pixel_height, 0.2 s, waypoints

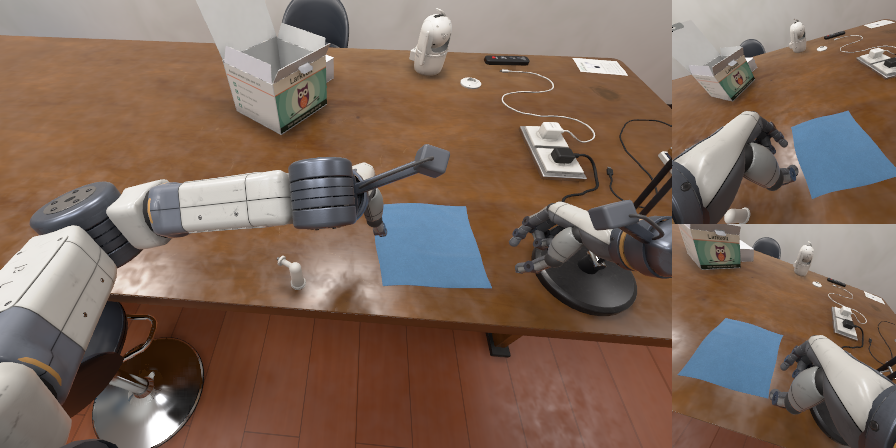R 289 409 260, -35 94 5, 16 1 99, 20, tips 15 22 125, 16 71 125, 6 43 74, -10 40 66, -21 39 59. L 67 377 306, 38 92 5, 9 1 -100, 19, tips 15 -22 124, 16 -69 125, 6 -44 74, -10 -40 66, -22 -39 60. Camera 515, 0 79 61, 100 0 0

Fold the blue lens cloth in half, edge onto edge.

R493272050503504519487t500506499i500494499m500500499r500500499l500501499 L386264057499493485498t499498500i499498500m500500501r500500500l500500500
